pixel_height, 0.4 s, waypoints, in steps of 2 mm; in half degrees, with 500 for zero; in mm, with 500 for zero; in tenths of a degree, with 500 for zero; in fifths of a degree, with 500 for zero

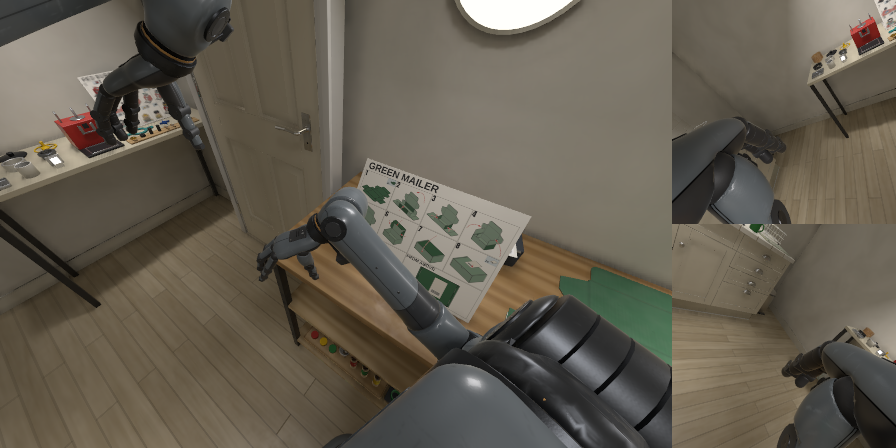R -108 492 342, -14 99 -3, -99 -14 -3, 96, tips 17 -13 122, 29 106 123, 6 107 125, -18 107 121. L -294 190 410, -15 99 2, 98 15 -9, 96, tips 17 13 122, 29 -106 123, 6 -107 125, -18 -107 121. Base. Head -33 44. Camera 1440, 0 70 72, 100 0 0

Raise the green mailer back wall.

R288273475501500500500t500500500 L159135625500500500500 B388501485
